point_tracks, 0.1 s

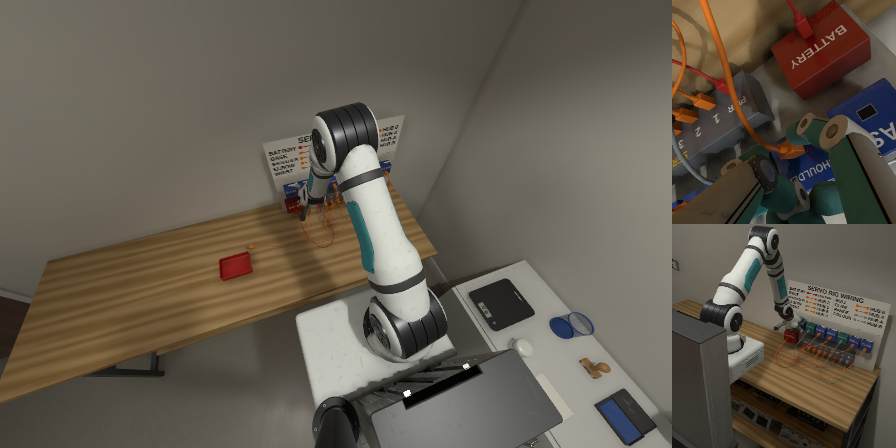R -125 -127 1041, -21 -9 97, -25 -96 -14, 35, tips 0 28 100, 16 -5 147, 16 19 107, -16 18 107, -20 -6 147. Camera 949, 0 -56 -83
0: (310.3, 194.4, 0.924)
1: (309.2, 201.1, 1.045)
2: (306.0, 189.3, 1.037)
3: (0.000, 0.028, 0.100)
4: (0.016, -0.005, 0.147)
5: (0.016, 0.019, 0.107)
6: (-0.016, 0.018, 0.107)
7: (-0.020, -0.006, 0.147)

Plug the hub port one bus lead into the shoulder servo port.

0: (310.5, 194.5, 0.924)
1: (309.2, 201.3, 1.044)
2: (306.0, 189.6, 1.037)
4: (0.015, -0.005, 0.147)
5: (0.016, 0.020, 0.107)
6: (-0.015, 0.019, 0.107)
